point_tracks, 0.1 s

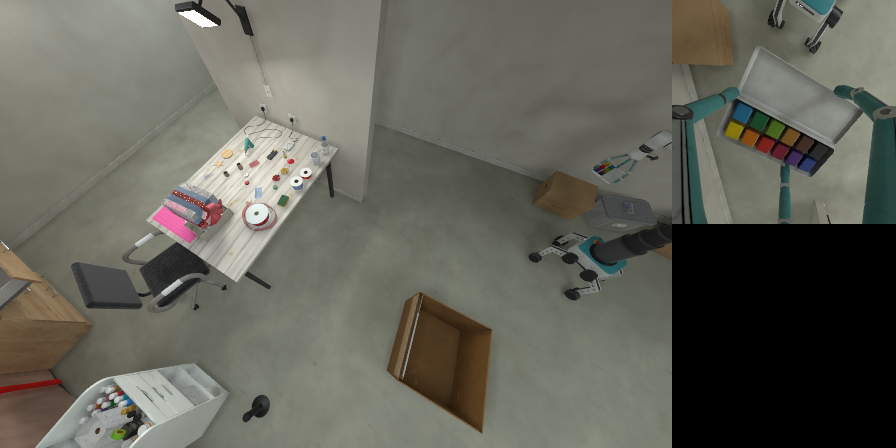R 1884 -361 1540, 6 45 89, -88 44 -16, 147, tips 0 -75 201, 70 42 200, -71 43 200. Base. Camera 2297, -5 -45 -89
0: (628.5, 158.3, 1.433)
1: (617.3, 165.7, 1.554)
2: (600.7, 175.5, 1.526)
3: (0.000, -0.075, 0.201)
4: (0.070, 0.042, 0.200)
5: (-0.071, 0.043, 0.200)
base: (0.000, 0.000, 0.000)

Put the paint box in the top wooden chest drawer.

0: (628.5, 158.1, 1.433)
1: (616.5, 166.0, 1.553)
2: (601.5, 174.9, 1.528)
3: (-0.002, -0.068, 0.202)
4: (0.044, 0.034, 0.203)
5: (-0.041, 0.033, 0.204)
base: (0.055, 0.018, 0.039)
